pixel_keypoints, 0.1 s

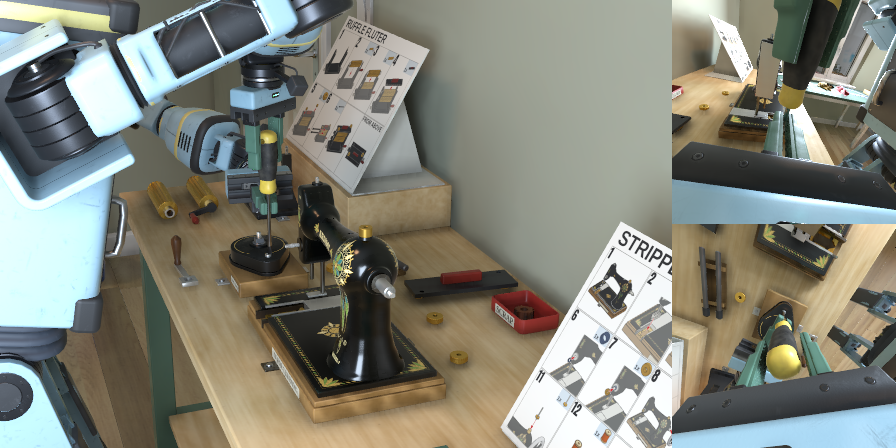R -115 -107 1616, 0 94 35, -56 29 -77, 43. L -112 -29 1645, 23 40 -89, -97 8 -21, 6. Base. Camera 696, 0 -94 -35

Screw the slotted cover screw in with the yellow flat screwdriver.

R427291500432392503425409497 L421432500422473500440471500 B500500500
